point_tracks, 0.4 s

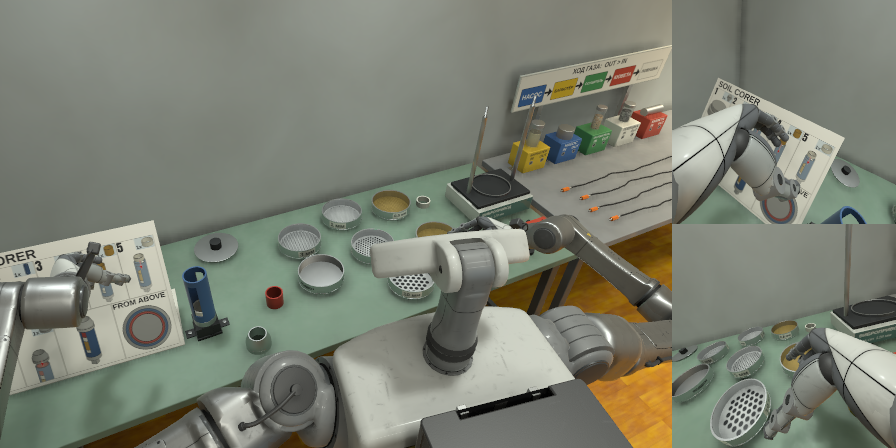R 315 60 1259, -76 55 35, -9 -63 77, 68, tips 9 -7 134, 16 109 135, 7 47 80, -11 44 71. L -445 91 955, 31 10 94, 90 27 -33, 62, tips 12 -12 134, 25 -90 136, 7 -90 135, -11 -43 71. Base. Camera 1711, 1 -77 -63
0: (497.8, 220.6, 1.217)
1: (462.2, 257.9, 1.225)
2: (452.3, 235.0, 1.293)
3: (0.009, -0.007, 0.134)
4: (0.016, 0.109, 0.135)
5: (0.007, 0.047, 0.080)
6: (-0.011, 0.044, 0.071)
10: (55.5, 269.3, 0.841)
11: (123.8, 276.0, 0.941)
12: (92.3, 263.3, 0.968)
13: (0.012, -0.012, 0.134)
14: (0.025, -0.090, 0.136)
15: (0.007, -0.090, 0.135)
16: (-0.011, -0.043, 0.071)
base: (0.000, 0.000, 0.000)

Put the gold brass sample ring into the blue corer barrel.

0: (534.0, 223.1, 1.241)
1: (495.6, 256.8, 1.259)
2: (488.3, 234.5, 1.327)
3: (0.009, -0.006, 0.134)
4: (0.016, 0.109, 0.136)
5: (0.006, 0.047, 0.080)
10: (55.6, 269.1, 0.841)
11: (123.9, 276.0, 0.941)
12: (92.4, 263.3, 0.968)
16: (-0.011, -0.044, 0.071)
